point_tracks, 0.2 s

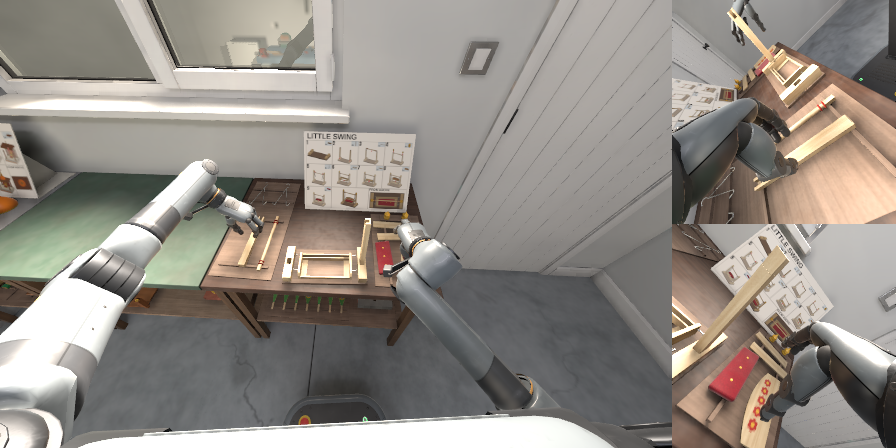R 195 68 645, 16 44 89, -7 -89 45, 94, tips 17 -8 123, 29 102 125, 6 102 125, -13 40 66. L -300 27 765, 1 64 77, -100 -7 6, 36, tips 16 -21 124, 26 -73 125, 6 -73 125, -13 -40 66. Base. Camera 1416, 0 -67 -74
0: (408.4, 229.2, 0.539)
1: (407.1, 265.7, 0.619)
2: (398.9, 228.7, 0.671)
3: (0.017, -0.008, 0.123)
4: (0.029, 0.102, 0.125)
5: (0.006, 0.102, 0.125)
6: (-0.013, 0.040, 0.066)
10: (234.7, 206.7, 0.672)
11: (239.1, 230.5, 0.767)
12: (255.0, 231.6, 0.763)
13: (0.016, -0.021, 0.124)
14: (0.026, -0.073, 0.125)
15: (0.006, -0.073, 0.125)
16: (-0.013, -0.040, 0.066)
base: (0.000, 0.000, 0.000)

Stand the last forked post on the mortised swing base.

0: (408.4, 229.1, 0.539)
1: (407.1, 265.5, 0.620)
2: (398.9, 228.7, 0.671)
3: (0.017, -0.009, 0.124)
4: (0.028, 0.101, 0.125)
6: (-0.013, 0.041, 0.067)
10: (236.0, 208.5, 0.679)
11: (240.3, 231.8, 0.773)
12: (256.0, 232.9, 0.770)
13: (0.016, -0.020, 0.124)
